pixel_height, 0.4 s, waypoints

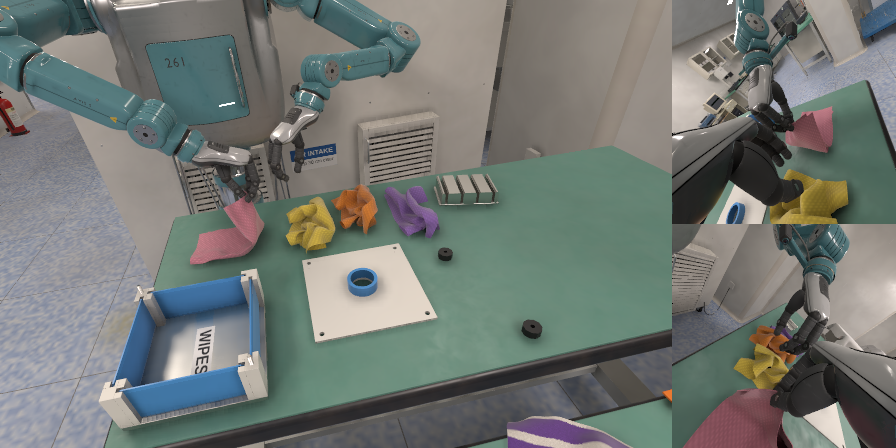R -221 389 688, 15 99 2, 98 -15 15, 0, tips 14 38 124, 17 51 125, 4 46 125. L -133 371 746, -5 100 -6, 63 8 77, 32, tips 15 -23 124, 21 -70 125, 4 -70 125. Base. Camera 503, -5 57 82, 100 8 0

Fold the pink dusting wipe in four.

R236204092501500490501t503518493i502485494m501495497 L289170132499500499499t500500500i500500500m500500500
